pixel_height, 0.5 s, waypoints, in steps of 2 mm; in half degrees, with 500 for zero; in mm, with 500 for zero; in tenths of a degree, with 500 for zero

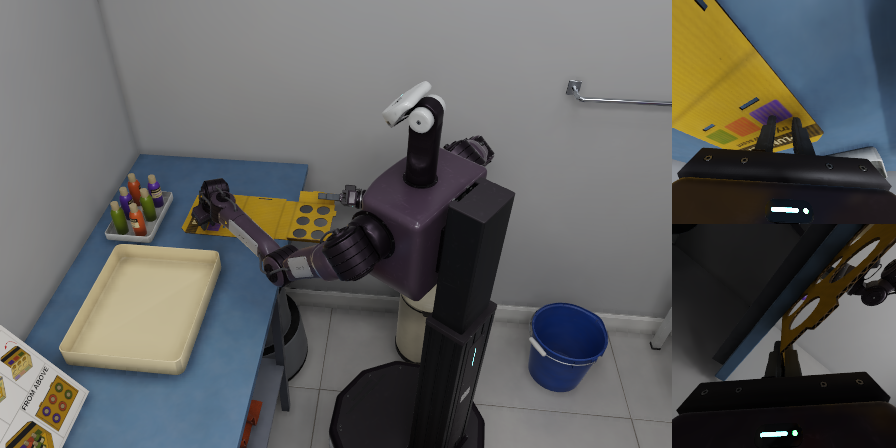R -56 1289 1602, -99 0 14, -10 -69 -72, 2. L -420 1291 1465, -28 91 32, -74 0 -67, 22. Base. Camera 2109, 0 66 75, 100 1 0

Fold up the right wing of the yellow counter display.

R320196413567500490498 L207225406499500499500
